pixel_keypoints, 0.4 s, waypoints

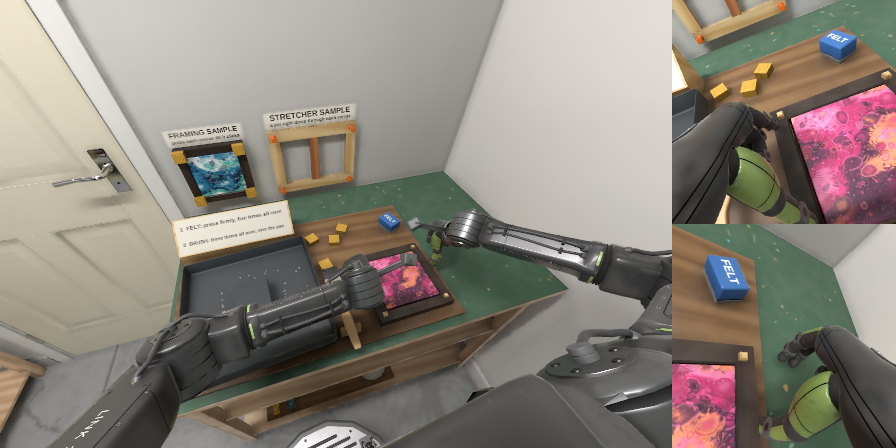R 280 75 732, 0 71 71, 24 -69 69, 66, tips 15 6 125, 24 87 126, 6 89 126, -10 40 66, -22 39 59. L 88 150 664, 32 58 74, 35 66 -67, 72, tips 16 12 123, 15 -106 124, 6 -44 74, -10 -40 67, -21 -39 60. Base. Camera 1429, 0 -71 -71

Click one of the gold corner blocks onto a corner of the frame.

R583480495575541499572512492t500504500i500495500m500495500r500500500l500500500 L509529416531589427518549426t500500500i500500500m500500500r500500500l500500500 B500500500
